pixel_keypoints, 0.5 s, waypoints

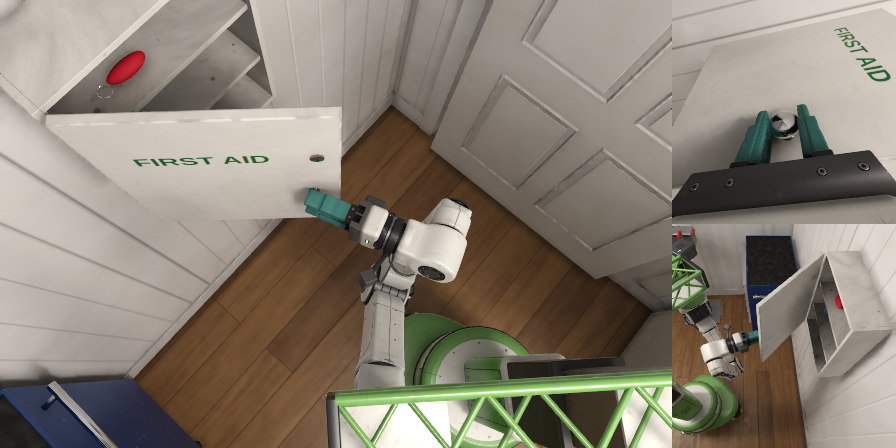R -37 -35 912, -92 -39 10, 0 -25 -97, 33. Camera 2309, 0 -25 -97

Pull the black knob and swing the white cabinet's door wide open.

R540556486472523475472515491
